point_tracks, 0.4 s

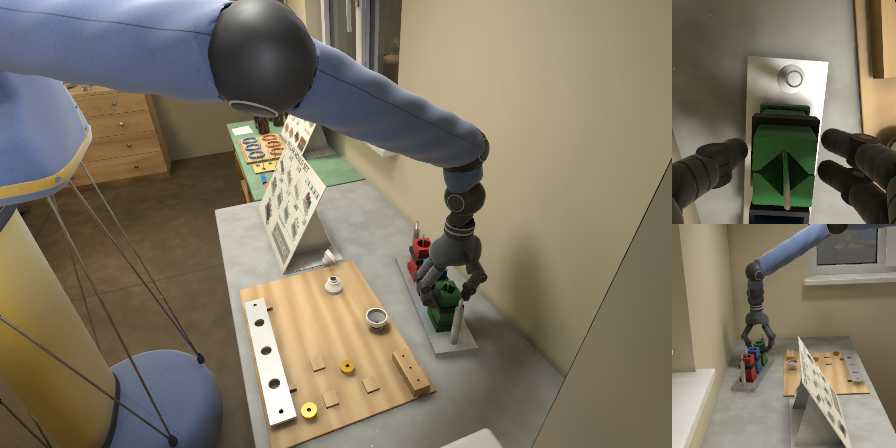R 261 168 873, 3 84 54, -99 10 -9, 63, tips 0 -44 177, 15 42 178, -15 42 178. Base. Camera 1471, -4 -84 -54
0: (453.5, 253.7, 0.809)
1: (463.5, 292.6, 0.877)
2: (429.3, 296.6, 0.869)
3: (0.000, -0.044, 0.177)
4: (0.015, 0.042, 0.178)
5: (-0.015, 0.042, 0.178)
base: (0.000, 0.000, 0.000)

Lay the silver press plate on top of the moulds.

0: (452.9, 233.3, 0.777)
1: (463.1, 275.4, 0.845)
2: (427.9, 279.3, 0.838)
3: (0.000, -0.043, 0.177)
4: (0.015, 0.041, 0.178)
